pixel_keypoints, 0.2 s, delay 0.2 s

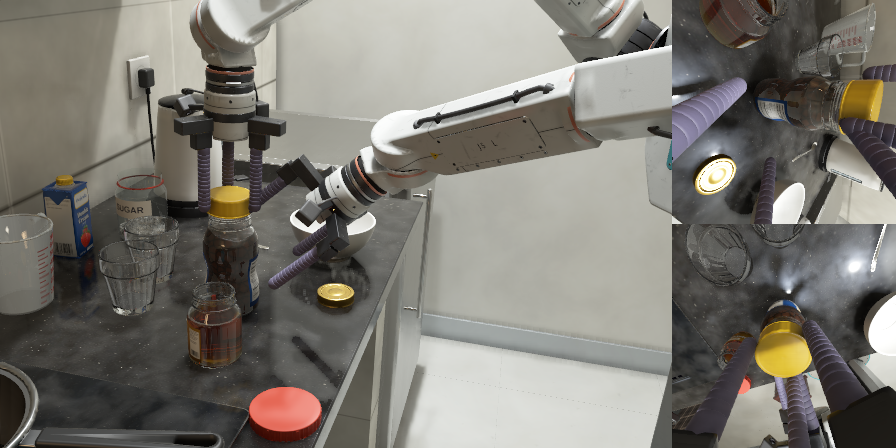R -151 -36 971, -7 92 39, -19 -40 90, 64. L -89 34 983, -75 54 40, -63 -77 -14, 116. Camera 506, 4 -93 -37

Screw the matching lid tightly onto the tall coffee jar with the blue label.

R392340504395479505393451497 L493466502401479502461588502
